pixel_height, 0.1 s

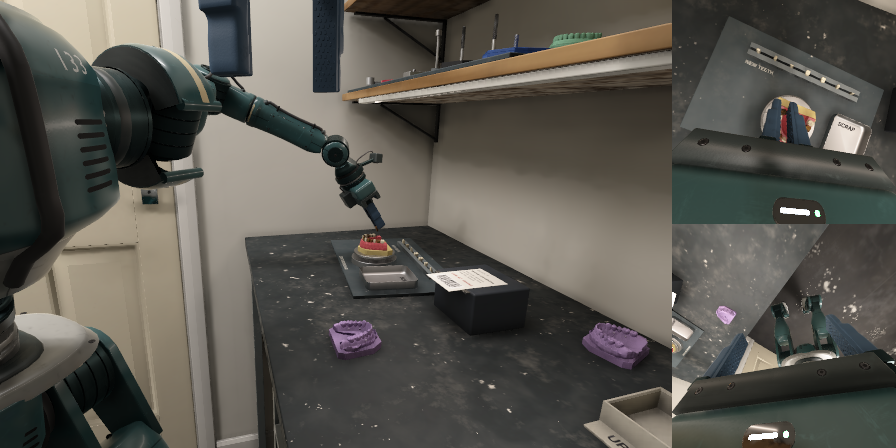R -31 -34 270, 0 100 0, -38 0 -92, 110. L 107 238 939, 51 84 17, 31 0 -95, 10. Base. Camera 340, 0 25 97, 100 -1 0

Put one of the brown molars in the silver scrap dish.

R288066374 L378219112499489502498 B500500500
